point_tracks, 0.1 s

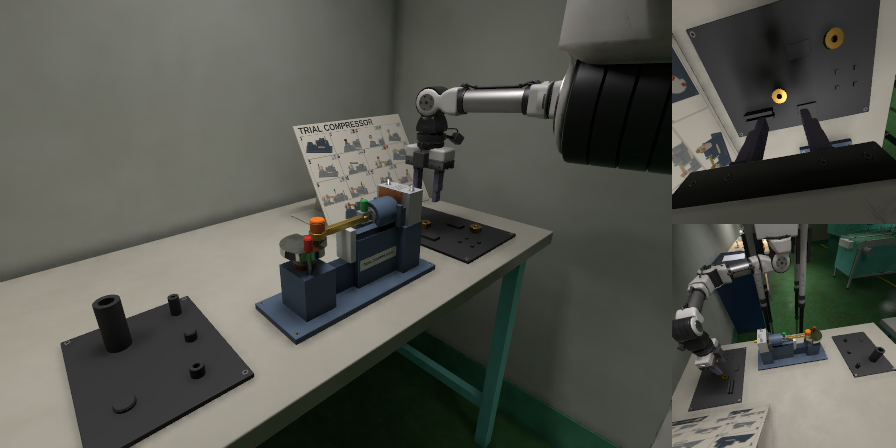R 229 -74 927, 2 93 37, 64 27 -71, 46. Base. Camera 382, -2 -93 -38
0: (429.4, 145.8, 0.882)
1: (415.3, 190.8, 0.950)
2: (436.6, 196.5, 0.903)
base: (0.000, 0.000, 0.000)

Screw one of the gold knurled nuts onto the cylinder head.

0: (429.2, 159.1, 0.904)
1: (415.5, 202.0, 0.973)
2: (436.3, 208.2, 0.927)
